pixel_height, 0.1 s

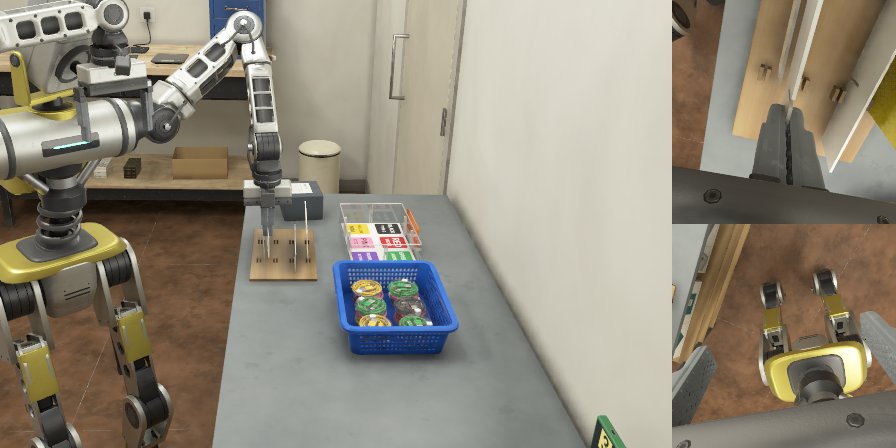R -388 385 1251, 0 100 0, -73 0 -68, 110. L -138 709 1527, 1 100 0, 99 -1 13, 1. Base. Camera 805, 1 41 91, 100 -4 0

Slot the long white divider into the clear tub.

R117128419 L270229096500500500499 B500500500
